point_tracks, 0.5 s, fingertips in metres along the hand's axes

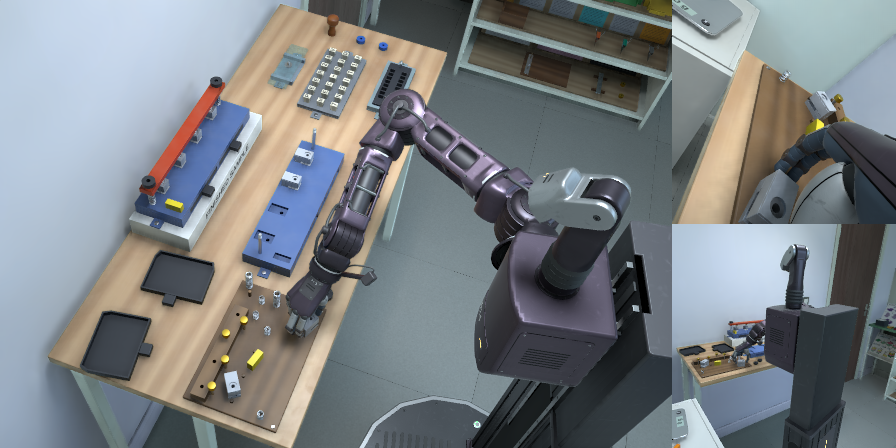R -55 193 1414, -8 59 80, -66 57 -48, 47, tips 12 10 104, 20 69 105, 5 69 105, -8 34 55, -18 33 50. Base. Camera 1284, 8 -59 -80
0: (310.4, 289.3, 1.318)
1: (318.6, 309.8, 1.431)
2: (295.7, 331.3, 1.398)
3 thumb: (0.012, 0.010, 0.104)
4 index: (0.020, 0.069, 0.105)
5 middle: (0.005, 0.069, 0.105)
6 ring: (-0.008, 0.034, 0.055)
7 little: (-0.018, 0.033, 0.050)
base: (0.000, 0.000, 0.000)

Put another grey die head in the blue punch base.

0: (310.3, 289.3, 1.318)
1: (314.1, 313.9, 1.424)
2: (300.1, 327.0, 1.405)
3 thumb: (0.014, 0.029, 0.101)
4 index: (0.019, 0.056, 0.104)
5 middle: (0.005, 0.057, 0.103)
6 ring: (-0.008, 0.034, 0.053)
7 little: (-0.017, 0.033, 0.049)
